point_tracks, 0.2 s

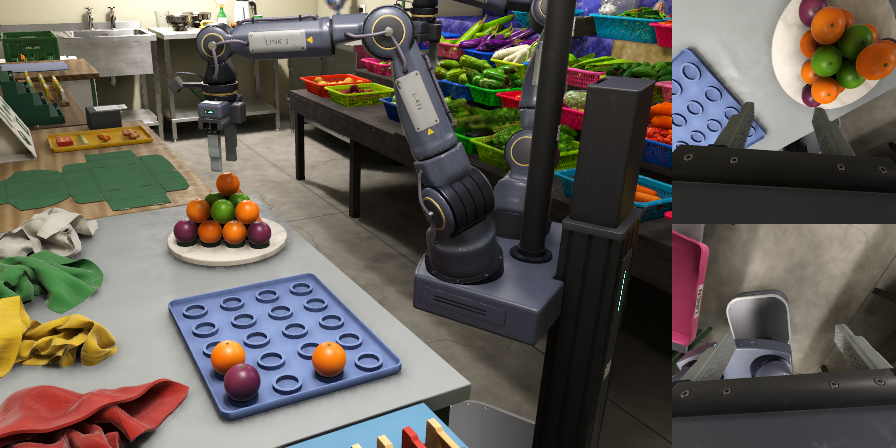R 220 -400 1702, 0 93 37, 58 -30 76, 110. L -220 -126 1293, -1 93 37, 23 -36 90, 64. Base. Camera 586, 0 -93 -37
0: (422.4, 19.9, 1.658)
1: (407.4, 71.5, 1.653)
2: (431.9, 65.4, 1.751)
10: (219.5, 97.9, 1.248)
11: (231.2, 153.4, 1.331)
12: (214.5, 165.0, 1.255)
base: (0.000, 0.000, 0.000)

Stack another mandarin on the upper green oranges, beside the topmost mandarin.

0: (422.4, 19.9, 1.657)
1: (407.4, 71.5, 1.652)
2: (431.8, 65.4, 1.751)
10: (219.6, 112.6, 1.205)
11: (231.6, 169.2, 1.287)
12: (214.5, 182.1, 1.211)
